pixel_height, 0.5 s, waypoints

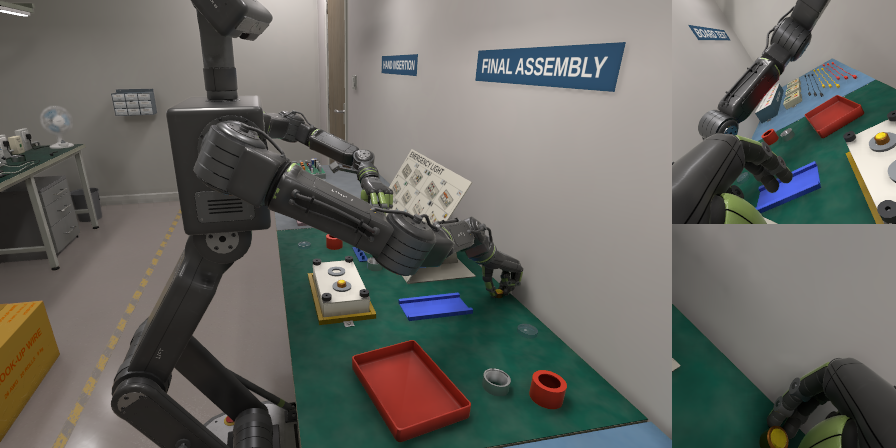R 409 546 908, 13 99 2, 93 -13 35, 15, tips 15 31 124, 24 61 125, 6 61 125, -9 40 63, -21 39 57. L 98 417 1073, -1 89 -46, -30 43 85, 61, tips 15 -9 125, 23 -85 126, 6 -84 125, -10 -40 66, -22 -39 60. Base. Camera 564, 0 37 93, 100 1 0

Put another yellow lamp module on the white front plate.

R485270071499490502485t502512497i499494498m500495498r500500495l500500497 L371220147500500500501t500500500i500500499r500500500l500500500 B500500500
